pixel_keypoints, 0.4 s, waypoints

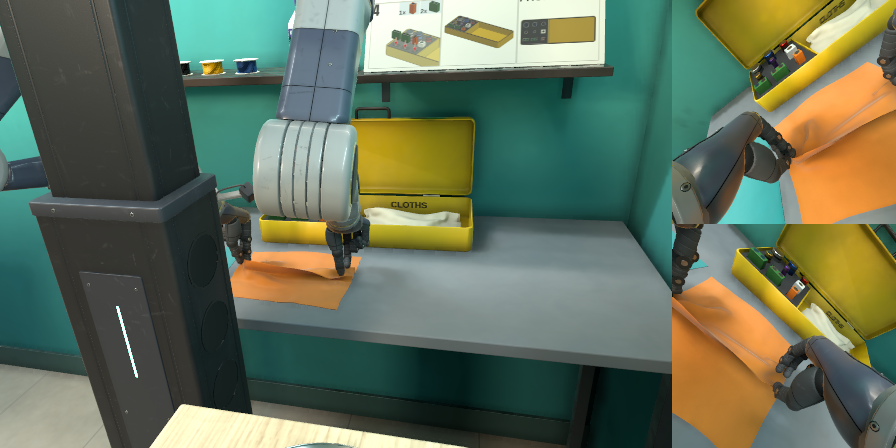R 12 81 949, 6 92 40, 12 -40 91, 14, tips 16 33 123, 23 62 124, 6 62 124, -10 40 65, -22 39 58. L -190 67 998, 12 92 38, -24 40 -88, 0, tips 12 -40 122, 24 -46 124, 6 -51 122, -10 -43 56, -22 -42 51. Base. Camera 480, -6 -92 -39

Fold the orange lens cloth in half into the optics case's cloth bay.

R501476497504570493506554501t499495502i500504500m500503501r500501501l500500502 L395466500t504488496i496508497m500500500r500500500l500500500 B500500500
